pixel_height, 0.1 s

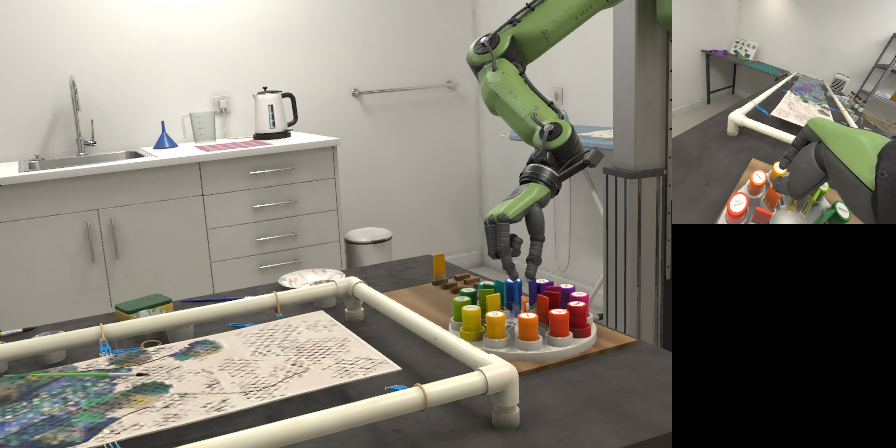R 254 322 1095, 0 94 -33, -93 -12 -35, 5, tips 15 33 124, 16 61 125, 7 43 74, -10 40 66. Base. Camera 450, -2 21 98, 100 7 0

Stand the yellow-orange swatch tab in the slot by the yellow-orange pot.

R518264135501481499499t500500500i500500500m500500500r500500500 B500500500
